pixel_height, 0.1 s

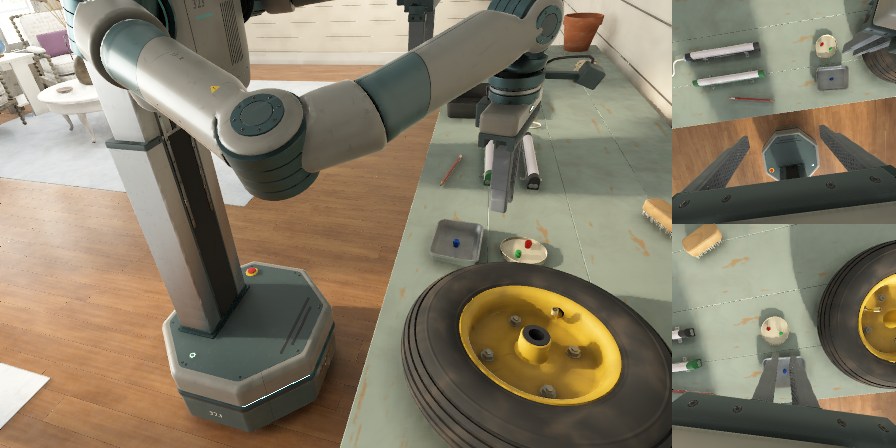R 240 349 550, 8 100 3, -57 7 -82, 20. L 146 217 794, 0 100 0, -30 0 -95, 128. Camera 469, -4 57 82, 100 7 0

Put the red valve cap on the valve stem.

R525212082497504507500 L419075252500500500500
